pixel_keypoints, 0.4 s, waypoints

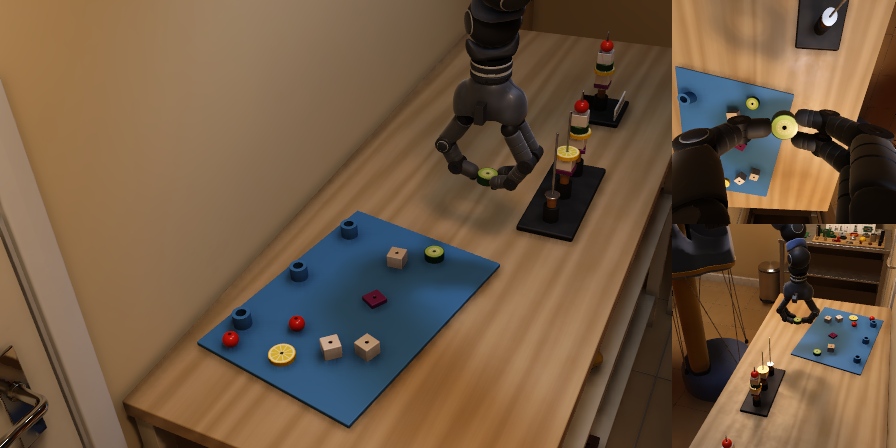R 237 -70 1313, 7 81 58, 88 22 -42, 24, tips 0 -25 158, 15 22 160, -15 20 160. Base. Camera 897, -8 -81 -58

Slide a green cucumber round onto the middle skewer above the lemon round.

R711239550698338545715342550t500503499i500496498m500498499 B500500500
